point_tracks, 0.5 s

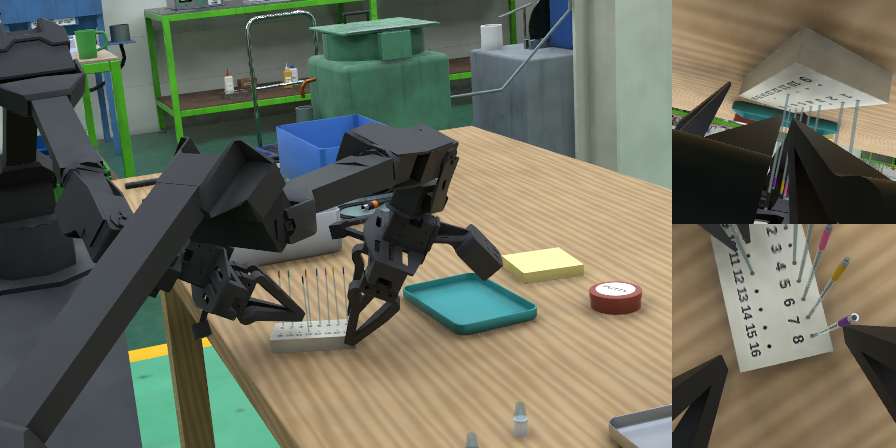R 22 104 1128, -35 87 34, 5 -35 94, 66. L -44 90 1120, 87 37 34, -26 -24 93, 5. Camera 424, -8 -96 -27
0: (397.4, 221.9, 1.087)
1: (354.3, 339.1, 1.088)
2: (357.1, 303.9, 1.168)
10: (189.2, 268.2, 1.079)
11: (290.6, 304.7, 1.131)
12: (296.0, 312.2, 1.108)

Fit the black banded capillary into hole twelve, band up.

0: (360.6, 173.7, 1.076)
1: (324.9, 294.8, 1.074)
2: (334.8, 265.8, 1.155)
10: (118.8, 223.2, 1.054)
11: (223.1, 257.8, 1.124)
12: (233.3, 275.3, 1.064)
